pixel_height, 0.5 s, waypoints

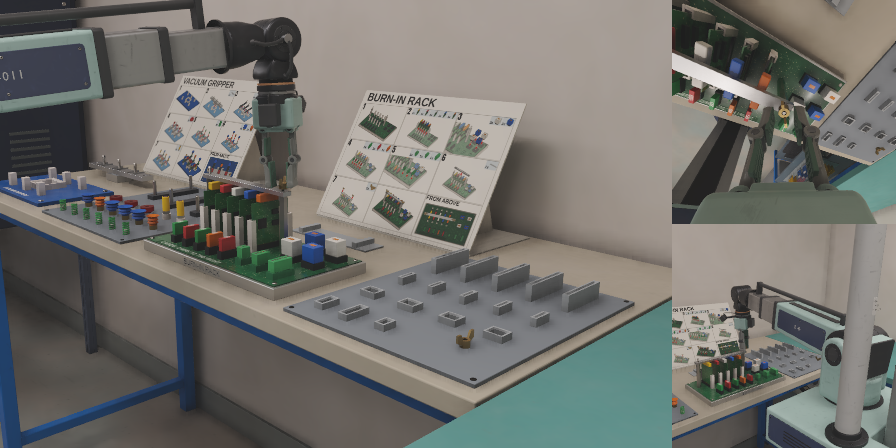R -92 244 1263, 4 100 -5, 96 -6 -28, 25. Base. Camera 390, 0 25 97, 100 0 0

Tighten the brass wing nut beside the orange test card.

R289165167506500505475 B500500500
